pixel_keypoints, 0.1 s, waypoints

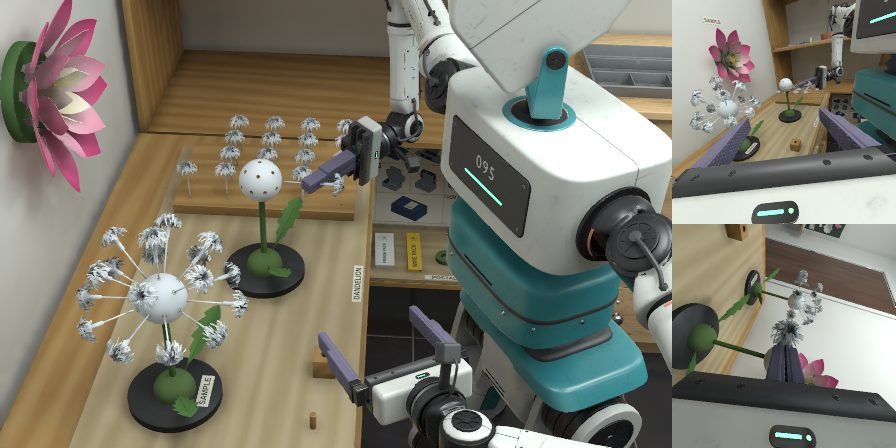R -48 -74 1658, -72 48 -51, 4 -70 -71, 1. L 49 148 1239, -39 -41 83, 92 -23 32, 128. Base. Camera 1924, 1 -80 -60

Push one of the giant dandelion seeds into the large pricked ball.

R514396500468443499468434502 L574728500581636499485678500 B500500500
